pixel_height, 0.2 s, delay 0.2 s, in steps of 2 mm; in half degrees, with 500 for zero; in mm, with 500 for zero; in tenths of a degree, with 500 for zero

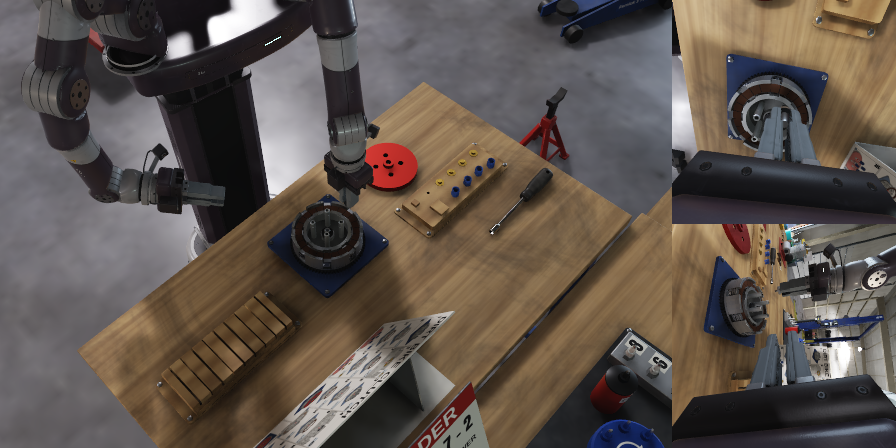R -267 1134 858, 98 19 -1, 19 -98 -2, 12. L 2 1178 882, 0 100 1, 71 0 -71, 10. Base. Camera 2173, -2 82 57, 100 2 0

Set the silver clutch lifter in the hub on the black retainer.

R218195519 L326213486500500501490 B500500500
